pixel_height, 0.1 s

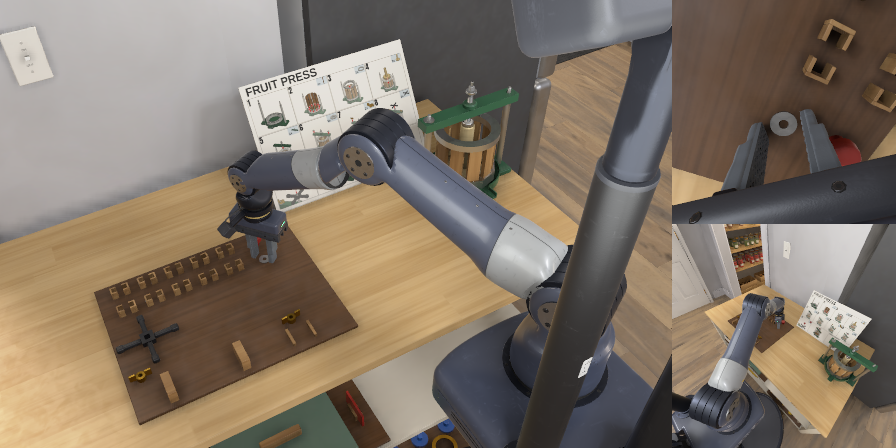R -197 1016 999, -1 100 1, -93 -1 37, 32. Base. Camera 1041, -3 68 73, 100 4 0

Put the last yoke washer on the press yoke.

R263255019500500500500 B500500500
